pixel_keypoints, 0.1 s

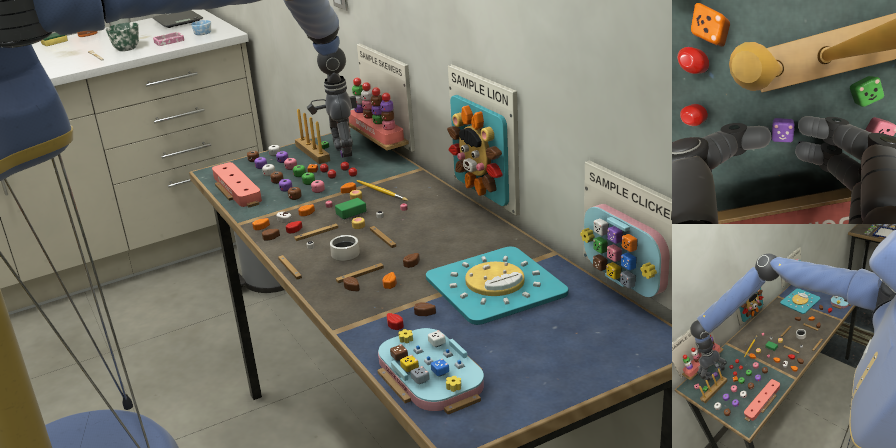R 26 -204 2442, 14 87 46, -13 -45 88, 27, tips 0 -25 159, 15 24 160, -15 24 160. Base. Camera 1735, -11 -89 -45

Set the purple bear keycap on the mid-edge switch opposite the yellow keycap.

R502330500510394501507386498t500503500i500498500m500498500 B500500500
